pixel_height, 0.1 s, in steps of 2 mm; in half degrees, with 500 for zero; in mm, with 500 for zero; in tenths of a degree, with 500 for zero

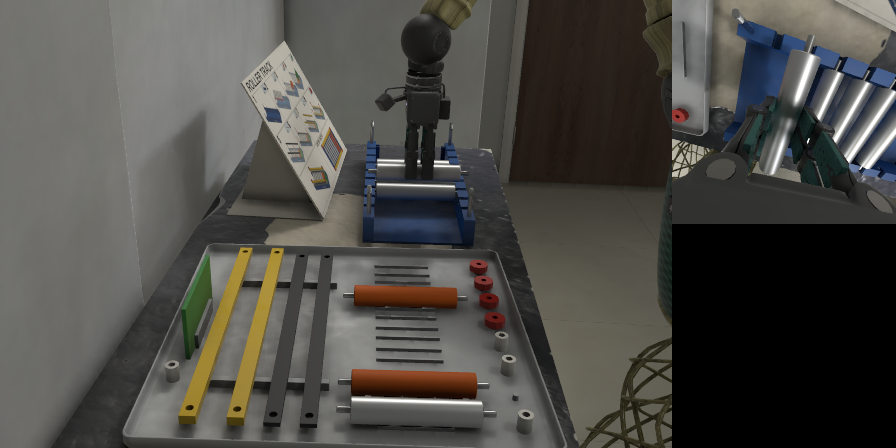R 157 458 1280, 0 100 -1, 5 1 100, 31. Base. Camera 1335, 0 41 91, 100 -1 0

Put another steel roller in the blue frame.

R417175427501500500469 B500500500
